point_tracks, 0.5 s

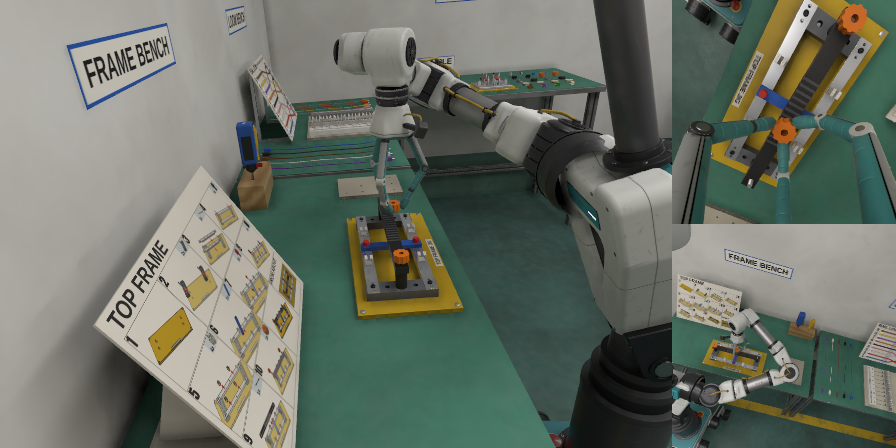R 116 -39 921, 7 89 46, -100 7 1, 22, tips 0 -17 199, 15 9 199, -16 8 199. Base. Camera 510, -7 -89 -46
0: (391.5, 146.2, 0.866)
1: (402.8, 202.7, 0.920)
2: (381.8, 204.2, 0.921)
3: (0.000, -0.017, 0.199)
4: (0.015, 0.009, 0.199)
5: (-0.016, 0.008, 0.199)
base: (0.000, 0.000, 0.000)

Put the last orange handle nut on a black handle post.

0: (377.8, 134.9, 0.952)
1: (384.8, 186.8, 1.010)
2: (372.9, 188.8, 1.005)
3: (0.000, -0.011, 0.197)
4: (0.005, 0.003, 0.195)
5: (-0.005, 0.003, 0.195)
